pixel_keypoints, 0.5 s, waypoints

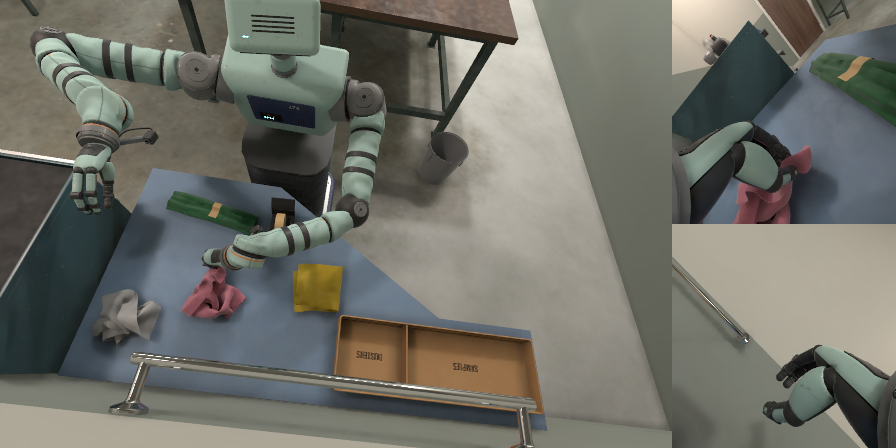R -432 -33 557, 0 97 26, 14 25 -96, 29, tips 12 19 104, 18 61 105, 3 61 105. L -316 111 832, -15 42 89, 98 14 10, 1, tips 13 -34 103, 17 -47 104, 4 -48 104. Base. Camera 875, 11 -43 -90

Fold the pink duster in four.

R253371500273468496259476505t500500500i500500500m500499500 L372532434385557442377557440t501492497i500505498m500502499 B500500500
